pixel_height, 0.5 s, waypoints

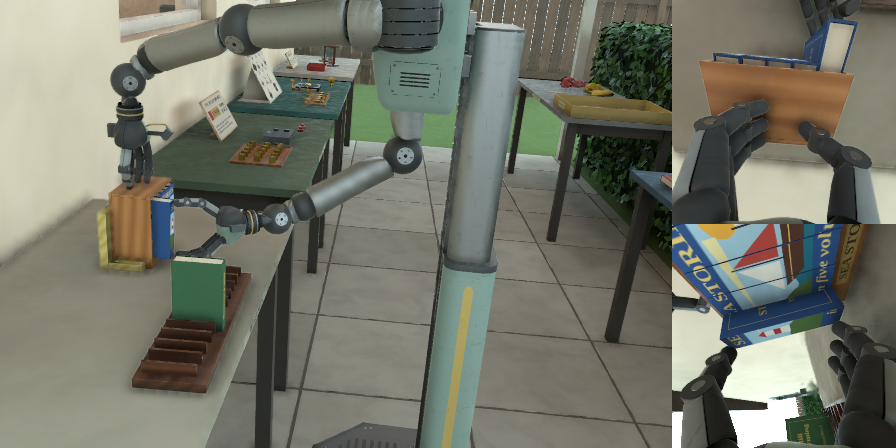R -321 580 1456, -90 2 -43, 9 99 -13, 110, tips 0 -66 145, 23 61 147, 0 62 147, -23 62 147. L -450 483 1519, 0 100 2, -7 2 -100, 34, tips 0 26 143, 23 -26 146, 0 -26 146, -23 -28 146. Base. Camera 682, 2 35 94, 100 -6 0

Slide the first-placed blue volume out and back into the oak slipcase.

R173229101500500500495t500503499i500499500m500499500r500499500 L133181193500500500507t500505501i500498501m500498500r500500500 B500500500
